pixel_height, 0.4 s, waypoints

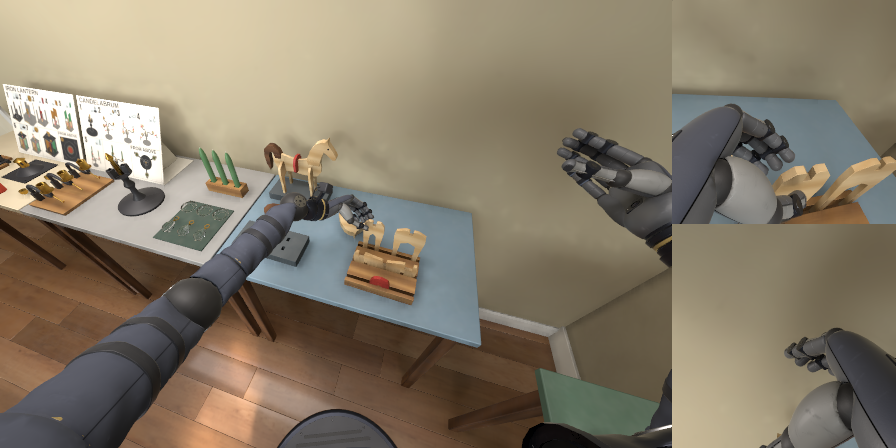R 343 199 322, -77 -15 62, 62 9 78, 96, tips 15 -12 123, 21 106 124, 4 106 125, -13 107 122, -28 104 102. L 89 542 504, 77 57 -27, -33 0 -94, 28, tips 15 -25 125, 21 -68 126, 4 -68 125, -12 -69 122, -28 -71 109. Base. Camera 691, 0 74 67, 100 0 0

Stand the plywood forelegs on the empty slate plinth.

R575150492 L372226133500499500499t500500500i500501500m500500500r500500500l500500500
